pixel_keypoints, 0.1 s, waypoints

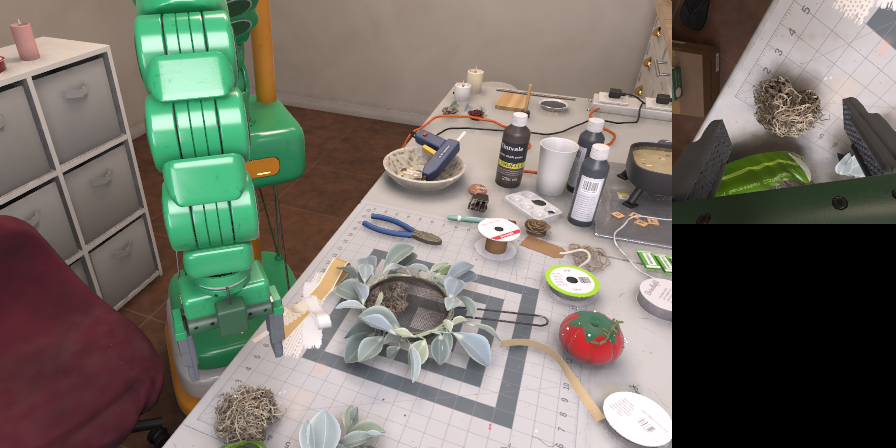R -126 163 662, 1 83 55, 93 -20 29, 94. Camera 595, -1 -84 -54

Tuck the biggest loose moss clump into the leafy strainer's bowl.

R389593506355723503444686503
